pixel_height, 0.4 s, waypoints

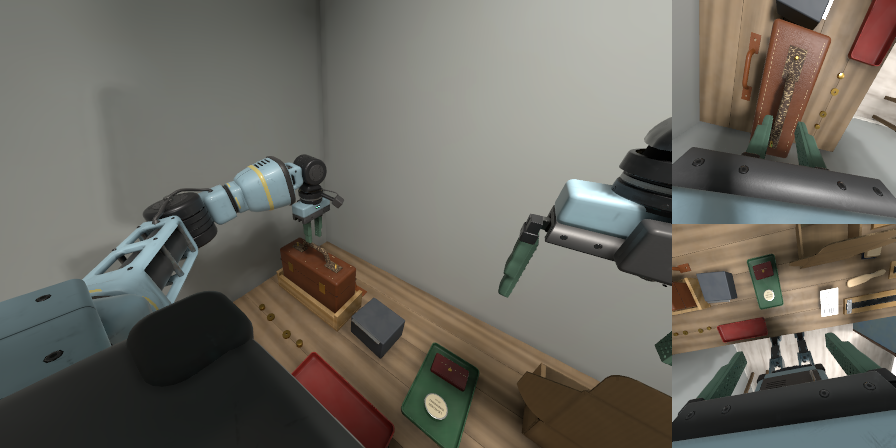R 244 190 147, 0 100 0, 78 0 -62, 110. L -70 389 580, 0 100 0, -62 0 -79, 32. Base. Camera 659, 0 51 86, 100 0 0

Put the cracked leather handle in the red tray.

R579311469 L314237260500505500500 B500500500
